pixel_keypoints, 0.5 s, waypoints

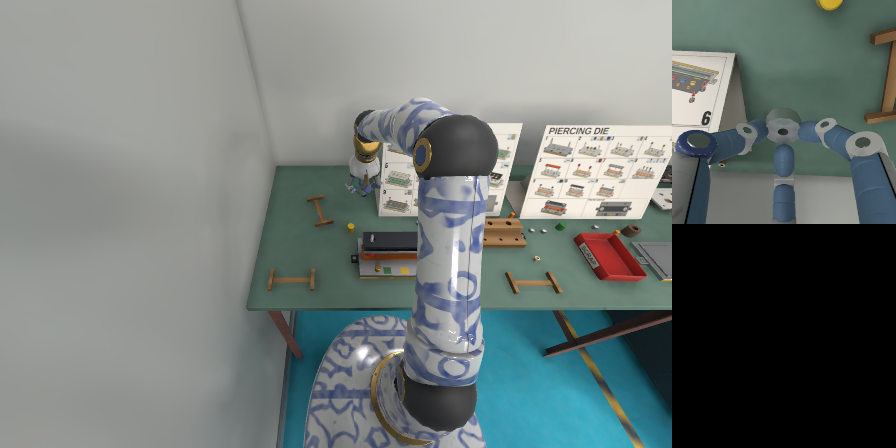R 85 -127 833, 2 42 91, -89 -41 21, 20, tips 0 -24 146, 19 11 146, -7 4 141. Base. Camera 687, 0 -61 -79

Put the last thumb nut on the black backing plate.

R532412454530452461522450451t500511496i492487495m499500500 B500500500
